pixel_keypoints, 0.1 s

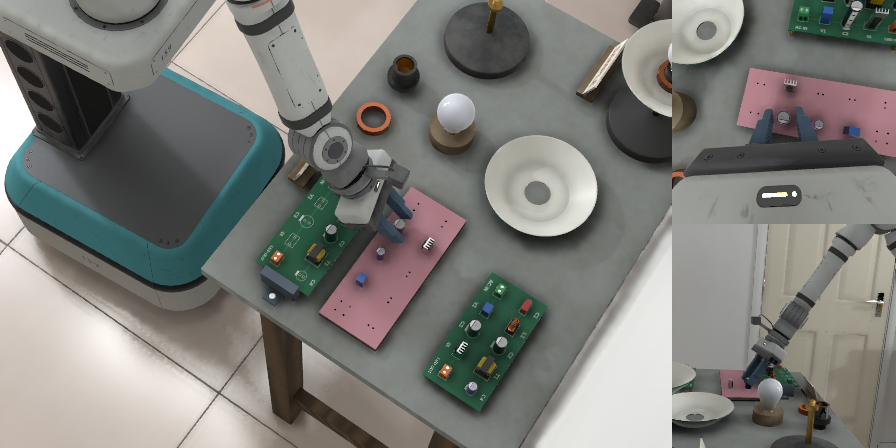R 94 1 1670, 52 51 69, -33 86 -39, 31. Camera 2357, 2 -41 -91

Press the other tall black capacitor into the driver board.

R521435500564490497559508504
